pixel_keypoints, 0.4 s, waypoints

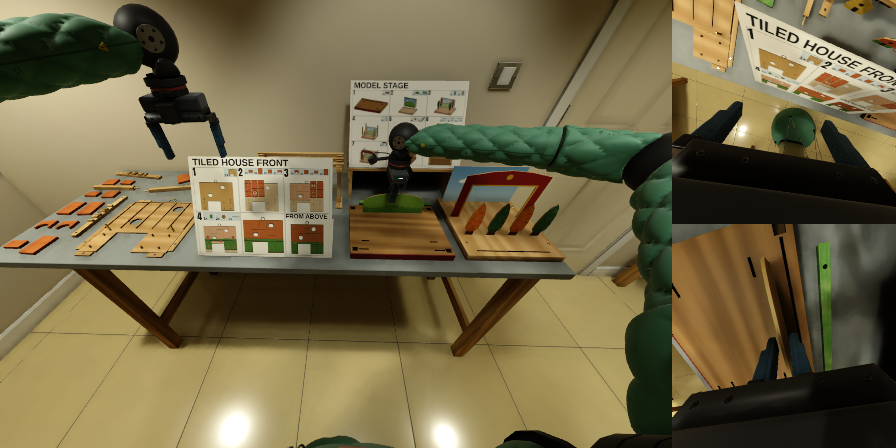R 200 -95 798, 0 76 65, 3 -65 76, 17. L -331 -169 531, 0 76 65, 100 -6 7, 110. Base. Camera 518, 0 -76 -65

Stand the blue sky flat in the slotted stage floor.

R565395466558449469557440470 L336307499388391499332394499
